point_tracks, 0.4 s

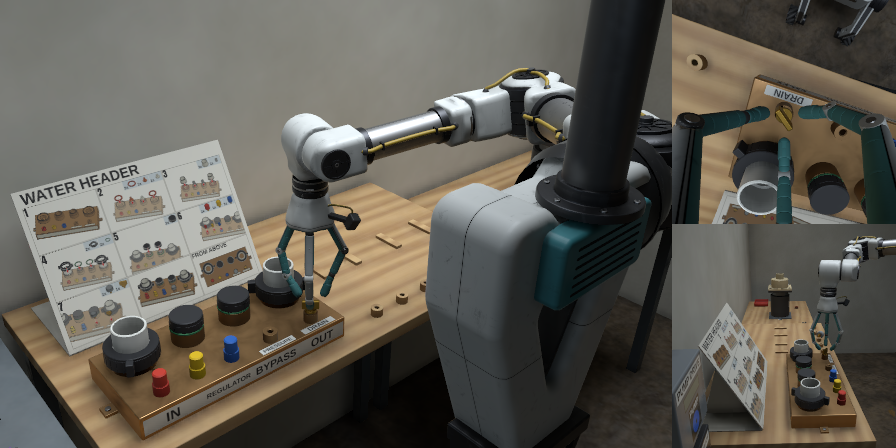R -45 127 1229, -1 88 47, -87 22 -44, 39, tips 0 -26 199, 22 13 199, -22 13 200. Base. Camera 787, 1 -88 -47
0: (309.5, 234.9, 1.174)
1: (324.3, 289.6, 1.242)
2: (295.1, 298.3, 1.217)
3: (0.000, -0.026, 0.199)
4: (0.022, 0.013, 0.199)
5: (-0.022, 0.013, 0.200)
base: (0.000, 0.000, 0.000)

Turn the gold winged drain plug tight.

0: (309.2, 240.4, 1.178)
1: (311.4, 290.0, 1.259)
2: (307.9, 308.3, 1.208)
4: (0.023, 0.013, 0.199)
